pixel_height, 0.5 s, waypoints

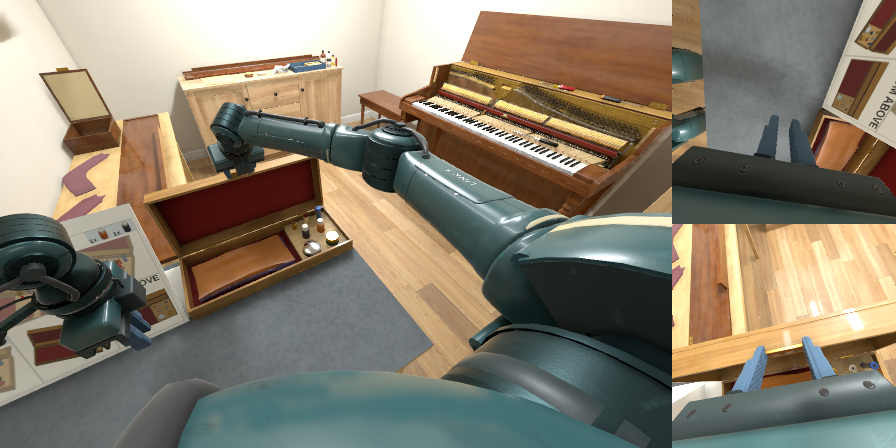R -252 354 569, -30 79 53, 87 -1 49, 50. L -312 404 164, 0 100 0, -50 0 87, 16. Base. Camera 595, 0 69 72, 100 0 0

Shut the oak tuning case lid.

R251199220498500499493 L139334190 B500500500
